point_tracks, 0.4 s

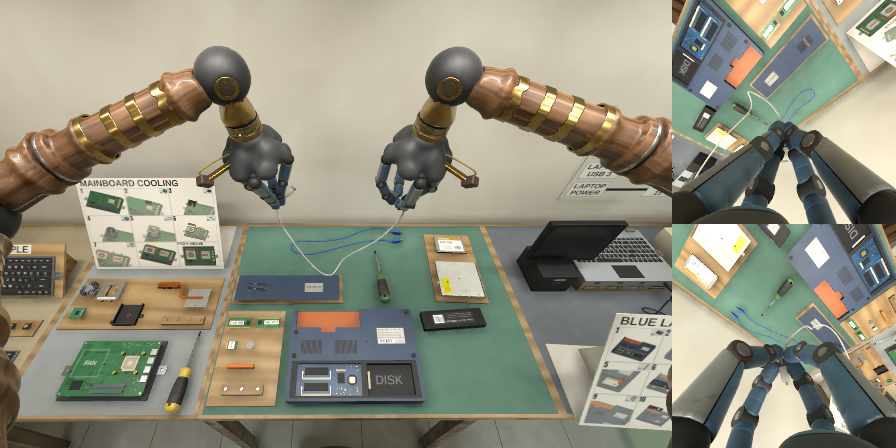R 142 -58 699, -13 58 80, -99 -8 -10, 9, tips 0 -15 178, 12 0 177, 2 14 178, -20 -1 178. L -137 -59 698, 12 58 81, -99 7 9, 0, tips 0 8 182, 10 0 184, 1 -10 183, -13 3 185. Base. Camera 862, 0 -68 -73
0: (416.3, 156.8, 0.603)
1: (404.6, 197.5, 0.701)
2: (391.9, 196.4, 0.698)
3: (0.000, -0.015, 0.178)
4: (0.012, 0.000, 0.177)
5: (0.002, 0.014, 0.178)
6: (-0.020, -0.001, 0.178)
10: (256.6, 156.5, 0.602)
11: (269.5, 197.1, 0.699)
12: (278.2, 196.3, 0.698)
13: (0.000, 0.008, 0.182)
14: (0.010, 0.000, 0.184)
15: (0.001, -0.010, 0.183)
16: (-0.013, 0.003, 0.185)
base: (0.000, 0.000, 0.000)

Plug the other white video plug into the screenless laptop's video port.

0: (416.2, 156.7, 0.603)
1: (402.6, 197.3, 0.700)
2: (393.9, 196.5, 0.698)
3: (0.000, -0.014, 0.177)
4: (0.012, -0.001, 0.177)
5: (0.000, 0.011, 0.177)
6: (-0.017, 0.000, 0.176)
10: (256.6, 156.5, 0.602)
11: (269.5, 197.0, 0.700)
12: (278.2, 196.3, 0.698)
13: (0.000, -0.008, 0.173)
14: (-0.014, 0.000, 0.171)
15: (0.000, 0.013, 0.172)
16: (0.013, 0.000, 0.172)
base: (0.000, 0.000, -0.001)
